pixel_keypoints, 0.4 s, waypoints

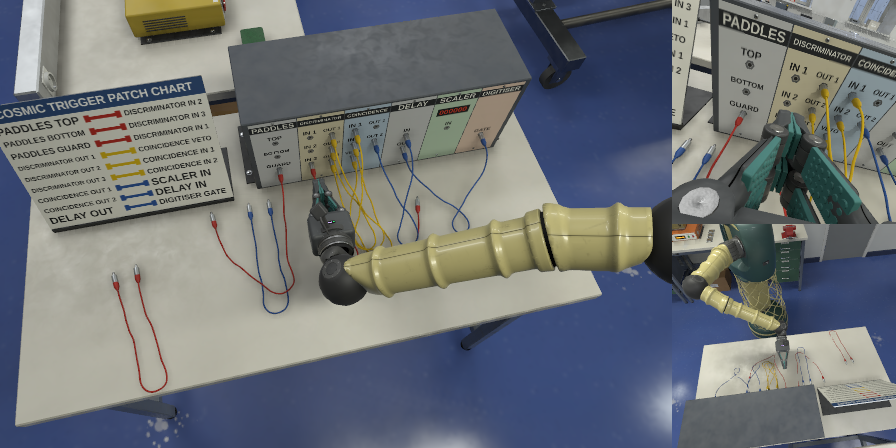R -33 -63 942, -20 -69 70, 98 -17 11, 0. Camera 989, 2 -44 -90

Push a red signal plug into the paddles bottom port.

R555543483534479485544476485
